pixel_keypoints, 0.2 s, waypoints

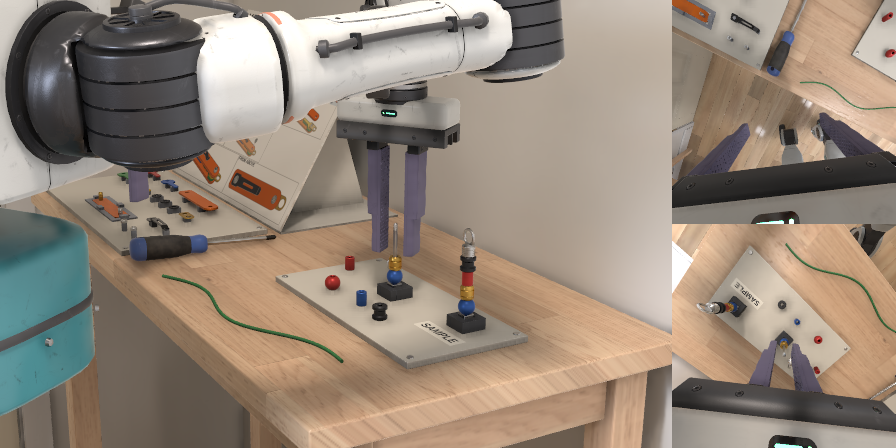R 68 20 1270, 0 96 28, -89 -13 43, 27. L -287 -47 1305, 0 96 28, 89 13 -43, 128. Base. Camera 448, 0 -96 -28

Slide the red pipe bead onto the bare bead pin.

R560319493579480492538472494 L248285500 B500500500
